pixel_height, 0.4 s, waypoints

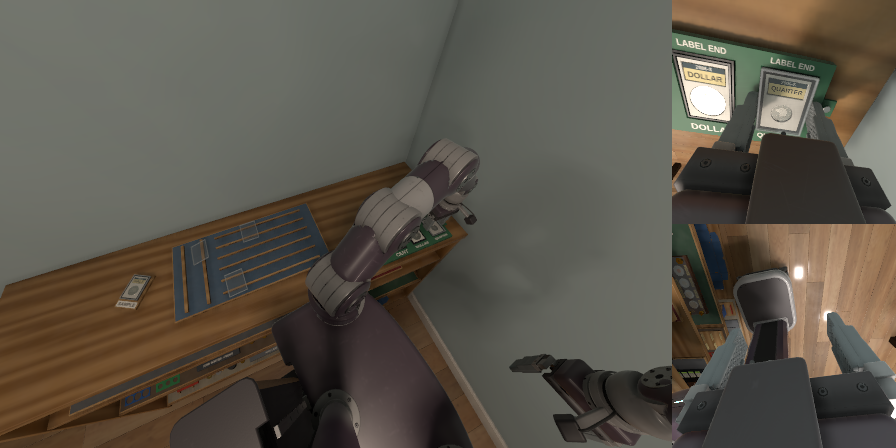R 400 543 -33, 0 100 0, 52 0 -85, 94. L 370 704 470, -1 100 1, 92 0 39, 57. Base. Head 59 56. Camera 735, 0 83 55, 100 0 0

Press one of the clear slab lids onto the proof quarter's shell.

R542392192 L433223027500500500490 B500500500 E499500
